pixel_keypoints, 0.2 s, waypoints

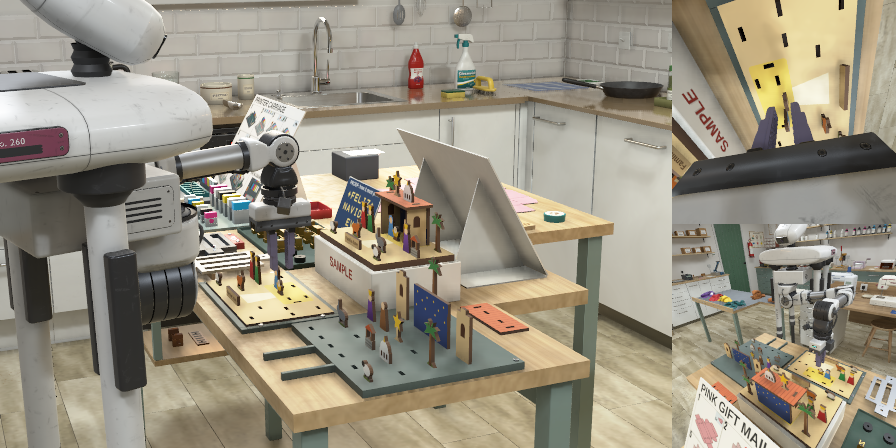R -106 75 1949, 2 97 25, -93 11 -36, 20. Base. Camera 1483, -1 -97 -25

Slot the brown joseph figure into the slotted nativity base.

R456459484468547484448551484 B500500500
